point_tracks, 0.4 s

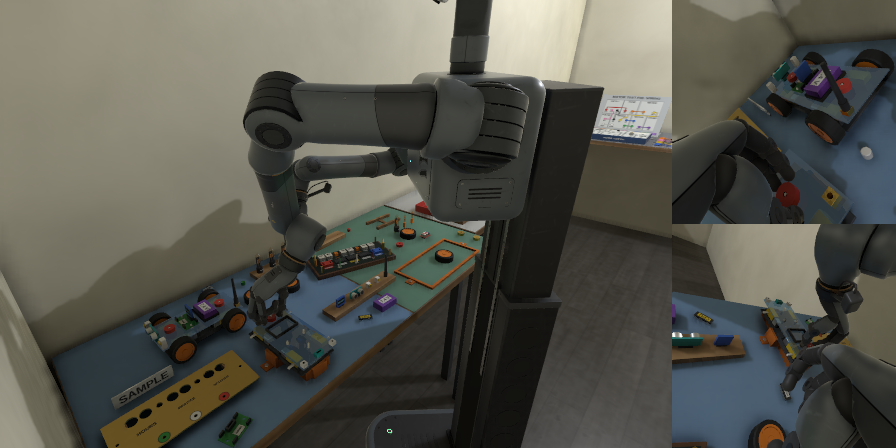R -99 73 1060, 4 91 42, -10 42 -90, 31, tips 17 14 109, 27 79 110, 6 44 75, -13 40 67. L -157 217 878, 4 90 43, 88 -23 41, 25, tips 17 -26 123, 25 -68 125, 6 -68 124, -13 -41 67. Base. Camera 632, -4 -91 -42
0: (297.5, 210.0, 1.010)
1: (302.4, 244.1, 1.083)
2: (299.1, 252.6, 1.037)
3: (0.017, 0.014, 0.109)
4: (0.027, 0.079, 0.110)
5: (0.006, 0.044, 0.075)
6: (-0.013, 0.040, 0.067)
10: (263.7, 270.9, 0.826)
11: (278.5, 310.1, 0.887)
12: (260.7, 316.4, 0.868)
13: (0.017, -0.026, 0.123)
14: (0.025, -0.068, 0.125)
15: (0.006, -0.068, 0.124)
16: (-0.013, -0.041, 0.067)
base: (0.000, 0.000, 0.000)

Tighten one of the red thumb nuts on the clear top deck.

0: (297.4, 210.2, 1.010)
1: (302.4, 244.2, 1.083)
2: (299.1, 252.7, 1.037)
3: (0.017, 0.013, 0.109)
4: (0.027, 0.079, 0.111)
10: (263.8, 270.9, 0.826)
11: (276.1, 311.1, 0.884)
12: (263.5, 315.5, 0.871)
13: (0.018, -0.038, 0.120)
14: (0.025, -0.059, 0.123)
15: (0.006, -0.061, 0.123)
16: (-0.013, -0.041, 0.066)
